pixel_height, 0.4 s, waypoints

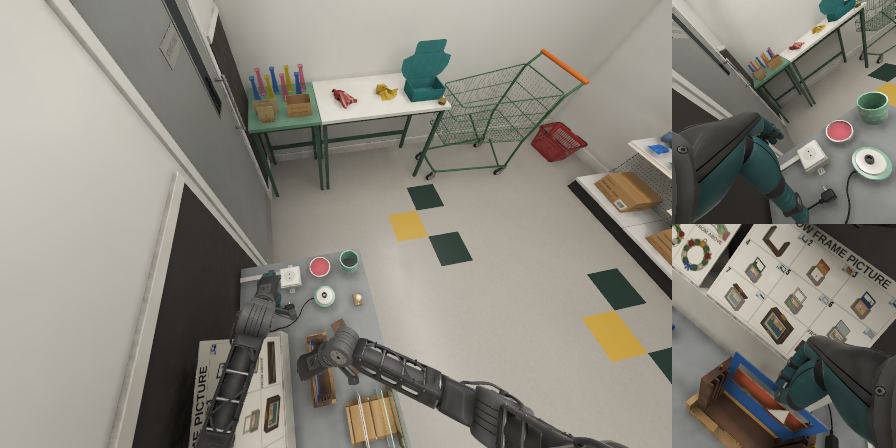R -74 869 -40, -1 100 -6, -94 -3 -35, 0, tips 15 39 124, 21 53 125, 4 53 124, -12 48 122. L -193 764 178, 0 100 0, 19 0 -98, 96, tips 15 12 123, 21 -106 124, 4 -106 125, -13 -107 122. Base. Camera 1066, 0 86 51, 100 0 0

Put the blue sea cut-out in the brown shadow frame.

R313368162500500500500t500504499i500497499m500500500r500498499 L277293302
